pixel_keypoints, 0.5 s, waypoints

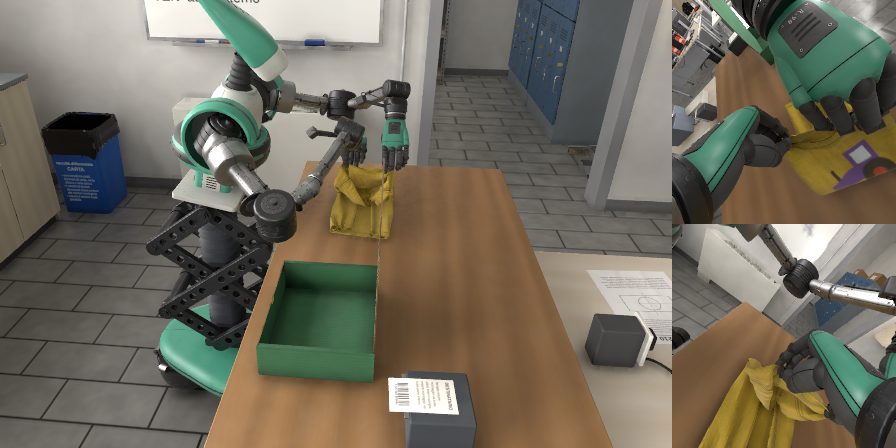R 32 -176 1632, 1 72 70, 9 -70 71, 0, tips 16 49 121, 22 59 126, 4 53 125, -13 49 122, -27 51 109. L 152 -168 1614, 2 80 60, 9 -60 80, 0, tips 21 -53 119, 22 -61 127, 5 -46 121, -13 -49 122, -28 -51 109. Base. Camera 1597, 1 -87 -49

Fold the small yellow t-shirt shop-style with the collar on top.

R507385474507436479507429479t505530481i498473488m501490495r500500500l500500500 L550382475549433478549439478t501475483i497529487m500502498r500500500l500500500 B500500500
